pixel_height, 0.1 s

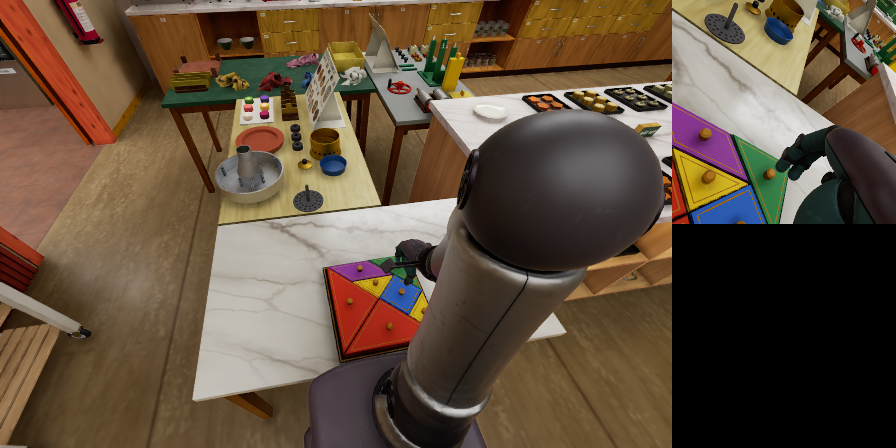R 181 641 385, -1 100 1, -6 -1 100, 55, tips 15 12 125, 23 82 126, 6 82 125, -10 40 66, -21 39 60. Base. Camera 826, 0 76 65, 100 0 0

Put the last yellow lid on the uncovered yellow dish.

R406267193499500499501t500500500i500500500m500500500r500500500l500500500 B500500500
